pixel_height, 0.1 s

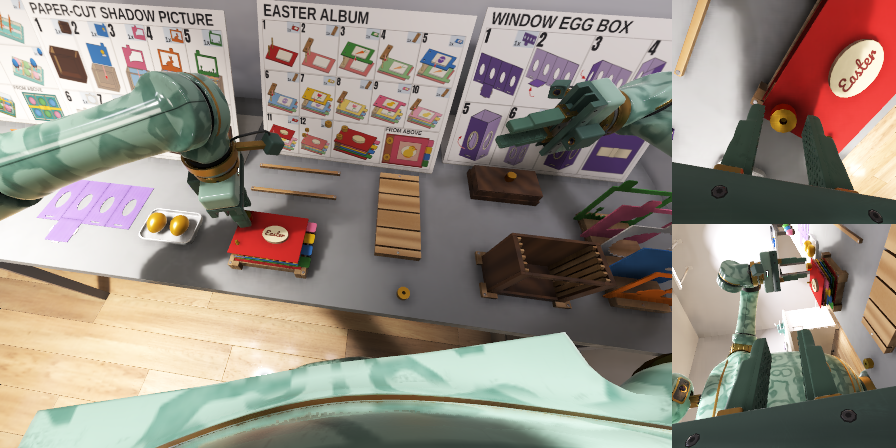R 279 281 327, -98 12 -17, 10 98 15, 24. L -169 393 252, 0 100 1, 17 1 -99, 33. Base. Head -7 60. Camera 480, 0 87 50, 100 0 0

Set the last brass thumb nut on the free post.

R510133199500500500500 L241204113500498500503 B500500500 E500500
